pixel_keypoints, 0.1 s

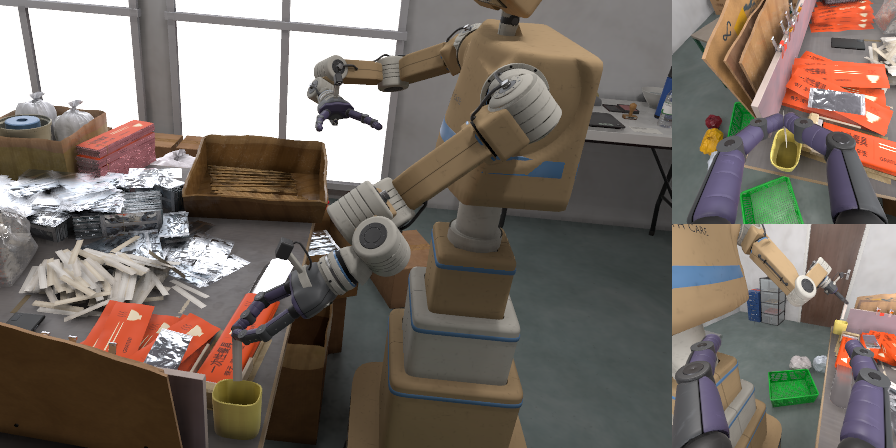R 30 -233 1395, 28 52 -81, -96 7 -29, 126, tips 0 -74 146, 0 74 147. L -136 152 836, -85 51 13, -14 -47 87, 0, tips 0 6 145, 0 -6 146. Camera 725, 7 -88 -46

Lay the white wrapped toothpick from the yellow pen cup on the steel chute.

R498327500540353500482355500 L475593504406646506406662501t500489495i500517491
